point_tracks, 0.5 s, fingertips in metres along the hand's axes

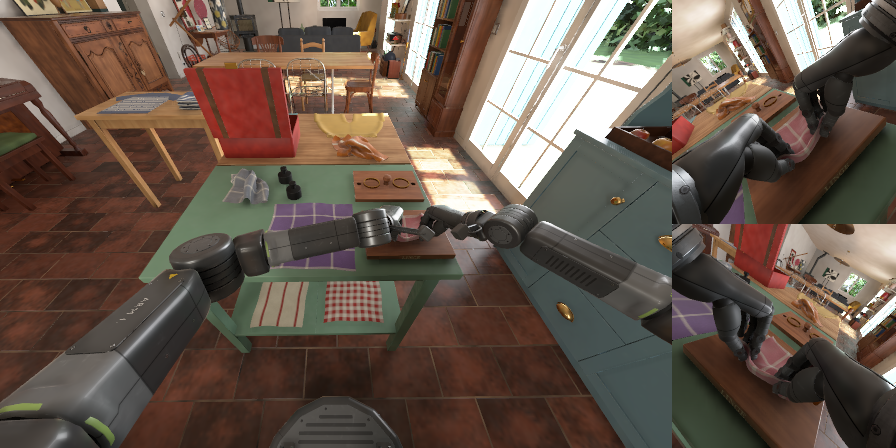R 246 28 644, -28 55 78, -32 -82 47, 0, tips 15 37 126, 22 51 126, 4 51 127, -12 47 122, -28 49 110. L 171 29 644, 28 54 79, -31 83 -46, 0, tips 15 -36 125, 22 -50 126, 4 -49 127, -12 -47 122, -28 -49 109. Base. Head 0 40. Camera 528, 0 -70 -71
0: (448.9, 207.3, 0.550)
1: (422.3, 235.6, 0.640)
2: (418.8, 229.7, 0.649)
3 thumb: (0.015, 0.037, 0.126)
4 index: (0.022, 0.051, 0.126)
5 middle: (0.004, 0.051, 0.127)
6 ring: (-0.012, 0.047, 0.122)
7 little: (-0.028, 0.049, 0.110)
10: (391.1, 208.1, 0.549)
11: (394.0, 236.0, 0.640)
12: (395.3, 230.0, 0.649)
13 thumb: (0.015, -0.036, 0.125)
14 index: (0.022, -0.050, 0.126)
15 middle: (0.004, -0.049, 0.127)
16 ring: (-0.012, -0.047, 0.122)
17 little: (-0.028, -0.049, 0.109)
base: (0.000, 0.000, 0.000)
head: (-0.001, 0.699)

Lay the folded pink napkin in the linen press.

0: (449.9, 209.4, 0.545)
1: (427.2, 244.9, 0.624)
2: (415.5, 225.0, 0.655)
3 thumb: (0.015, 0.016, 0.124)
4 index: (0.021, 0.078, 0.125)
5 middle: (0.004, 0.077, 0.125)
6 ring: (-0.012, 0.073, 0.122)
7 little: (-0.029, 0.076, 0.110)
10: (391.8, 210.3, 0.544)
11: (393.0, 244.9, 0.624)
12: (397.2, 225.6, 0.654)
13 thumb: (0.015, -0.016, 0.125)
14 index: (0.021, -0.076, 0.126)
15 middle: (0.004, -0.076, 0.125)
16 ring: (-0.012, -0.074, 0.122)
17 little: (-0.029, -0.076, 0.110)
